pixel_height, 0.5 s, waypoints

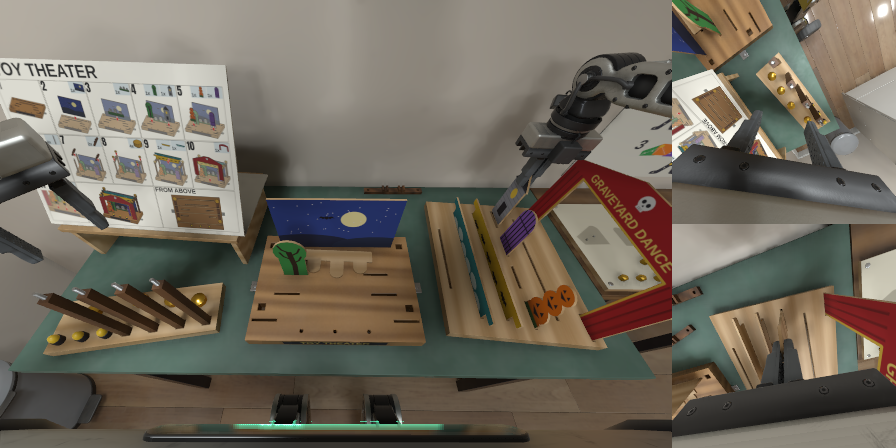R 418 370 413, 0 100 0, 100 0 -9, 3. L -330 245 175, 0 100 0, -71 0 -71, 60. Base. Head 0 52. Camera 531, 0 79 61, 100 0 0

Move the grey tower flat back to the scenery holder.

R521183147500500500497 L063234286 B500500500 E500500
